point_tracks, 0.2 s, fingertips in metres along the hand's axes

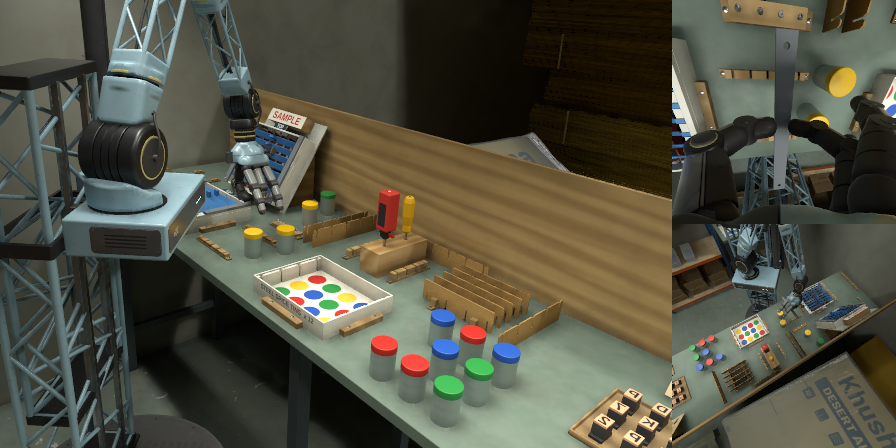R -243 -63 1610, 6 97 24, 66 14 -74, 13, tips 0 -21 158, 30 95 176, 0 15 160, -30 100 175. Base. Camera 672, 6 -93 -37
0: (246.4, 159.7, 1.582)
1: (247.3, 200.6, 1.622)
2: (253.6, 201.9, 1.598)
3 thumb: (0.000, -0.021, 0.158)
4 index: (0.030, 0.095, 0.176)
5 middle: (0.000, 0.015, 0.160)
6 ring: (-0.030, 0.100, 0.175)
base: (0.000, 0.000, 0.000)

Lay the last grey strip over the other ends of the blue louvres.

0: (230.7, 153.5, 1.634)
1: (232.8, 193.5, 1.670)
2: (236.3, 194.2, 1.655)
3 thumb: (0.000, -0.009, 0.151)
5 middle: (0.000, -0.004, 0.148)
6 ring: (-0.030, 0.099, 0.175)
